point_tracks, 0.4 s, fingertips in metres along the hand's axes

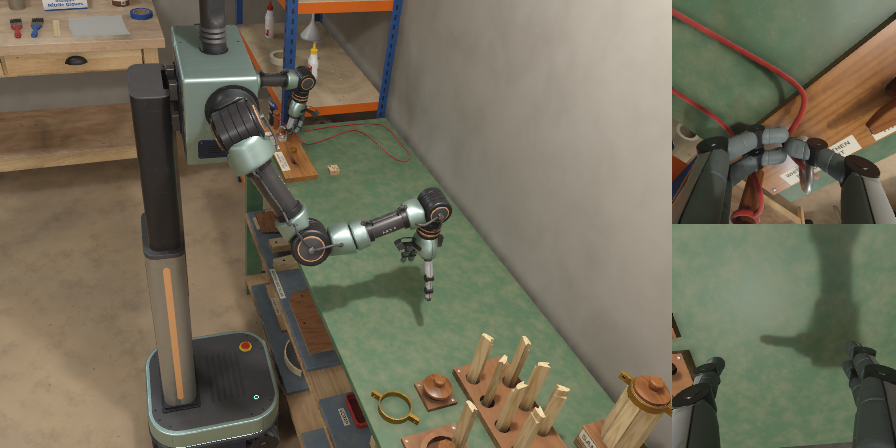R 218 138 1631, -9 78 62, -28 -62 73, 126, tips 0 -75 146, 12 74 147, -12 74 147. L -166 -350 2332, -22 73 65, -40 55 -74, 0, tips 0 9 129, 12 -4 131, -12 -4 131. Base. Camera 1246, 9 -78 -62
0: (424.8, 240.4, 1.556)
1: (427.1, 293.7, 1.577)
2: (406.6, 256.3, 1.684)
3 thumb: (0.000, -0.075, 0.146)
4 index: (0.012, 0.074, 0.147)
5 middle: (-0.012, 0.074, 0.147)
10: (297.2, 104.8, 2.254)
11: (290.4, 132.7, 2.325)
12: (292.8, 130.4, 2.339)
13 thumb: (0.000, 0.009, 0.129)
14 index: (0.012, -0.004, 0.131)
15 middle: (-0.012, -0.004, 0.131)
base: (0.000, 0.000, 0.000)

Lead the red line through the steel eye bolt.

0: (424.7, 240.3, 1.556)
1: (427.0, 293.6, 1.577)
2: (406.6, 256.3, 1.684)
10: (297.1, 104.2, 2.252)
11: (288.2, 134.2, 2.309)
12: (294.8, 127.8, 2.351)
13 thumb: (0.000, 0.028, 0.130)
14 index: (0.012, -0.027, 0.131)
15 middle: (-0.012, -0.027, 0.131)
